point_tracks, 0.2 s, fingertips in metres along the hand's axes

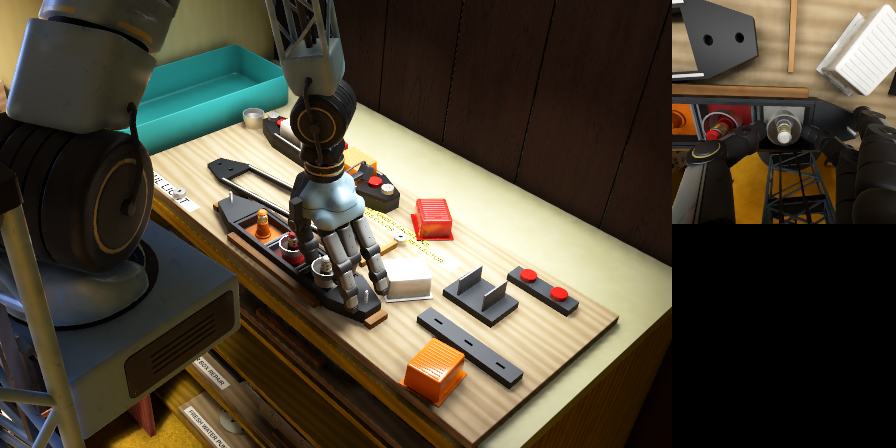R -17 65 1196, 0 80 59, 67 44 -60, 43, tips 0 -34 176, 30 99 175, 0 32 178, -30 94 176. Base. Camera 827, 4 -80 -60
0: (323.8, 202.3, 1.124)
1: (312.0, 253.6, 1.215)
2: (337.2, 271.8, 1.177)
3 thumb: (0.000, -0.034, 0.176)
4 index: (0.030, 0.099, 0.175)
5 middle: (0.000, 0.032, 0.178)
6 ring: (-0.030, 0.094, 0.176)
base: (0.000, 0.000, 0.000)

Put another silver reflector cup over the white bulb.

0: (323.8, 202.3, 1.125)
1: (311.7, 253.3, 1.215)
2: (337.5, 271.9, 1.177)
3 thumb: (0.000, -0.035, 0.176)
4 index: (0.030, 0.098, 0.175)
6 ring: (-0.030, 0.095, 0.176)
